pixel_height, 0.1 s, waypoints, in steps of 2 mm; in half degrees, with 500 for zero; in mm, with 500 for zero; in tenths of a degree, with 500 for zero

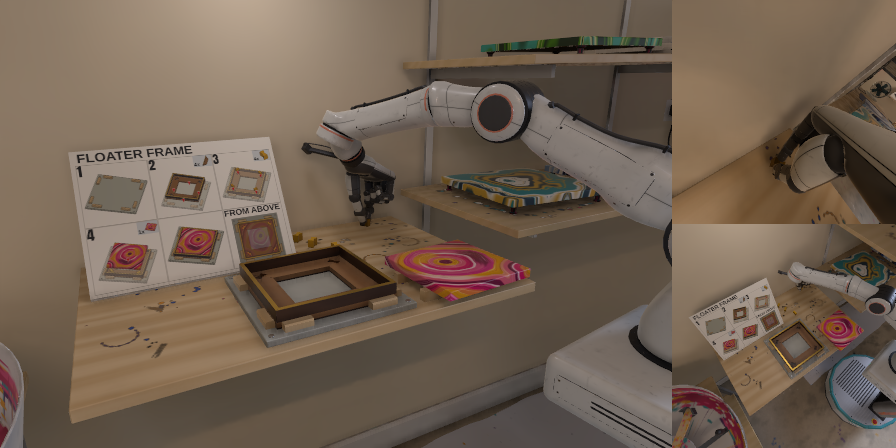R 73 371 1247, 3 100 3, 60 -5 80, 0, tips 21 53 176, 23 78 178, 9 62 100, -14 57 89, -29 56 80. Base. Camera 1240, -1 30 95, 100 2 0

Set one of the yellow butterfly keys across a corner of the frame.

R365215434500500500500t502512496i502488496m500500497r500500497l500501498 B500499500
